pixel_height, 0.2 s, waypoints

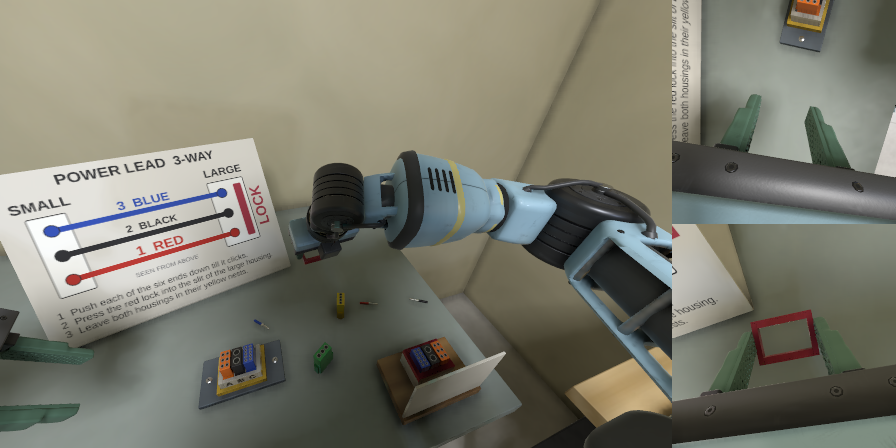R -43 339 382, -22 85 48, 92 1 40, 59. L -301 305 118, 34 89 32, 33 20 -92, 46. Base. Camera 424, 0 59 81, 100 0 0

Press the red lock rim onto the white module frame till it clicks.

R297265093503503502489 L067382120 B500500500
